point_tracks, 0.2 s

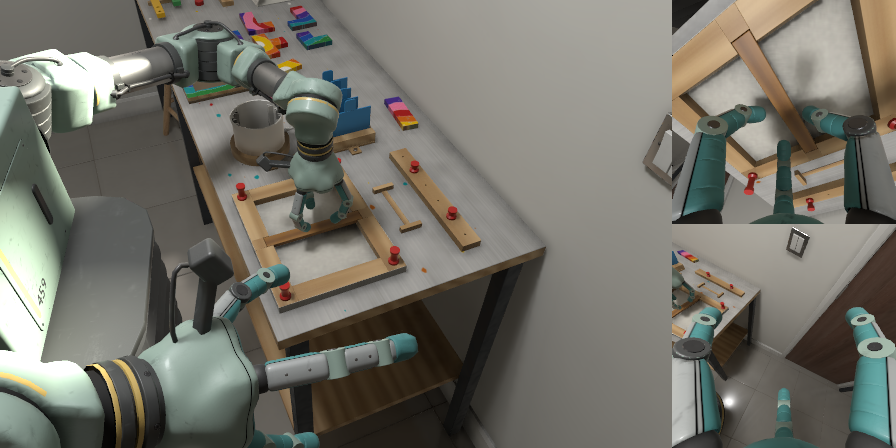R -11 105 447, 72 -3 70, 50 73 -47, 142, tips 0 -82 147, 71 41 147, -71 41 147. L -35 -17 1038, -1 69 72, -40 -66 64, 48, tips 0 32 146, 27 -16 146, -28 -16 146. Base. Camera 790, 1 -70 -72
0: (184.9, 390.9, 0.363)
1: (275.4, 276.0, 0.486)
2: (374.4, 447.9, 0.409)
3: (0.000, -0.082, 0.147)
4: (0.071, 0.041, 0.147)
5: (-0.071, 0.041, 0.147)
10: (314.7, 163.6, 0.951)
11: (309.3, 201.8, 1.059)
12: (323.0, 225.8, 1.016)
13: (0.000, 0.032, 0.146)
14: (0.027, -0.016, 0.146)
15: (-0.028, -0.016, 0.146)
base: (0.000, 0.000, 0.000)

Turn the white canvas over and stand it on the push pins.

0: (184.9, 390.8, 0.363)
1: (275.4, 276.1, 0.486)
2: (374.5, 448.0, 0.409)
10: (314.0, 167.3, 0.950)
11: (308.7, 205.3, 1.058)
12: (322.5, 229.5, 1.015)
13: (0.000, 0.033, 0.146)
15: (-0.028, -0.016, 0.147)
